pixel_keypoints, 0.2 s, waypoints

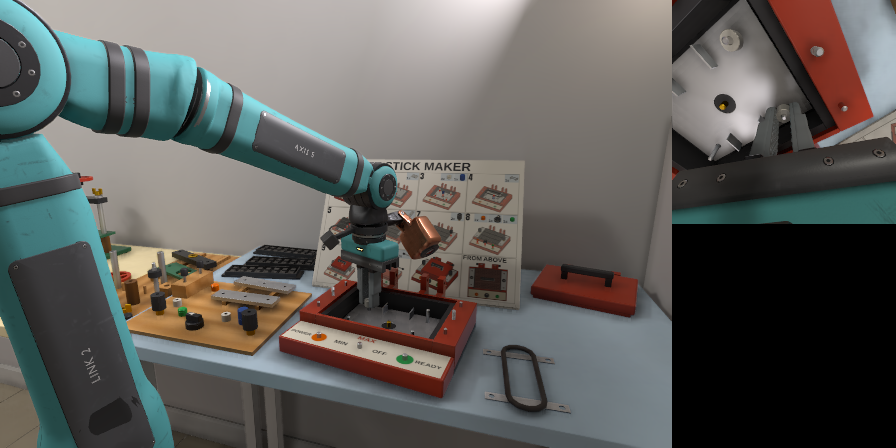R 65 146 817, 2 97 24, -66 -16 73, 15. Camera 368, -2 -97 -24

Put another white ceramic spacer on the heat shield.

R533528502536618509529613496
